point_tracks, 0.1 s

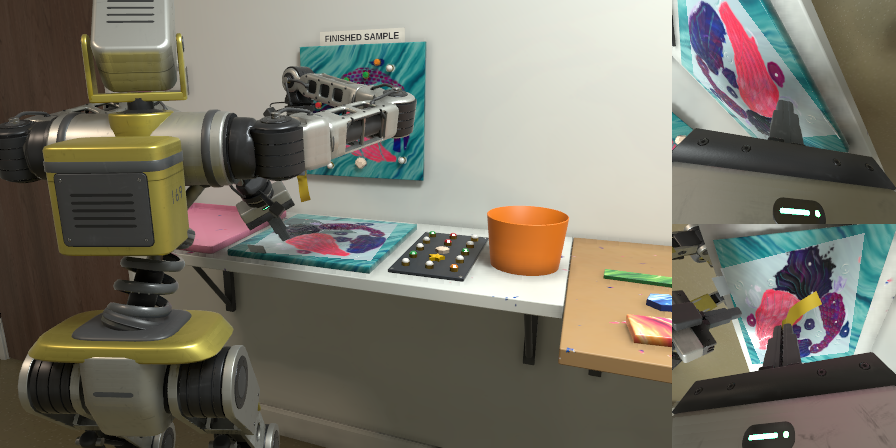R -83 -129 1343, 2 97 23, 26 -22 94, 1. L -118 23 1265, 34 66 67, -87 50 -5, 0. Base. Camera 416, -2 -96 -27
0: (298.9, 118.2, 1.316)
1: (299.1, 169.7, 1.333)
2: (301.9, 168.5, 1.353)
10: (259.5, 196.3, 1.185)
11: (278.6, 235.3, 1.265)
12: (286.3, 230.9, 1.266)
base: (0.000, 0.000, 0.000)

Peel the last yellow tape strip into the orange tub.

0: (321.9, 113.5, 1.309)
1: (322.1, 165.4, 1.322)
2: (324.3, 164.6, 1.342)
10: (255.4, 192.5, 1.177)
11: (273.5, 232.3, 1.257)
12: (280.8, 227.3, 1.261)
